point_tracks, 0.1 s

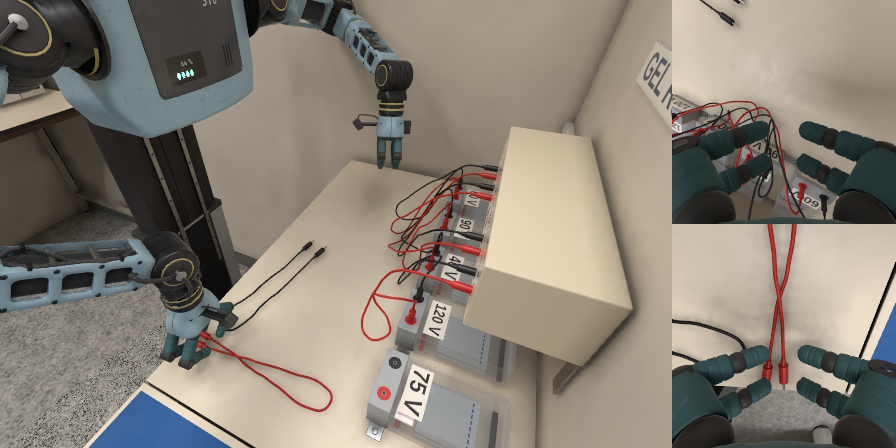R -240 224 620, 1 78 63, -35 59 -73, 23, tips 19 -20 109, 19 20 109, -19 20 109, -19 -20 109. L 131 -138 852, -1 92 39, 9 -39 92, 24, tips 19 20 109, 19 -20 109, -19 -21 109, -19 20 109. Base. Camera 580, -2 -78 -63
0: (187.3, 302.9, 0.545)
1: (213.3, 333.7, 0.636)
2: (198.5, 353.5, 0.604)
3: (0.019, -0.020, 0.109)
4: (0.019, 0.020, 0.109)
5: (-0.019, 0.020, 0.109)
6: (-0.019, -0.020, 0.109)
10: (389.5, 120.2, 0.805)
11: (385.6, 166.9, 0.872)
12: (386.5, 171.1, 0.831)
13: (0.019, 0.020, 0.109)
14: (0.019, -0.020, 0.109)
15: (-0.019, -0.021, 0.109)
16: (-0.019, 0.020, 0.109)
base: (0.000, 0.000, 0.000)

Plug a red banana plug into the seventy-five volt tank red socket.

0: (187.4, 303.3, 0.545)
1: (213.4, 334.0, 0.636)
2: (198.5, 353.9, 0.604)
3: (0.019, -0.021, 0.109)
10: (370.4, 127.1, 0.854)
11: (370.3, 168.5, 0.931)
12: (373.5, 174.1, 0.893)
13: (0.019, 0.021, 0.109)
15: (-0.019, -0.020, 0.109)
16: (-0.019, 0.021, 0.109)
